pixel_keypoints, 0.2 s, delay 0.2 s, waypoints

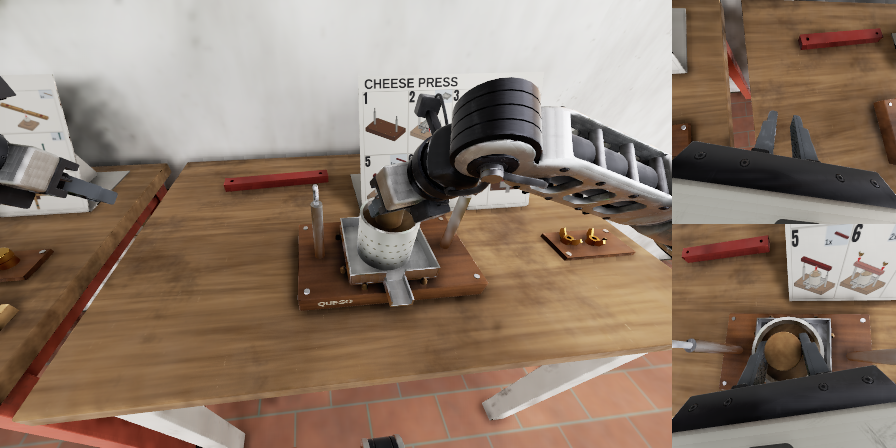R 87 -29 402, -20 22 95, 94 -23 25, 42. L -378 -46 396, 13 22 97, 97 15 -17, 20. Base. Head -6 43. Camera 390, 0 -74 -68

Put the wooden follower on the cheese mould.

R594427501531480495573465505 L153401499274458499254453499 B499500500 E502499
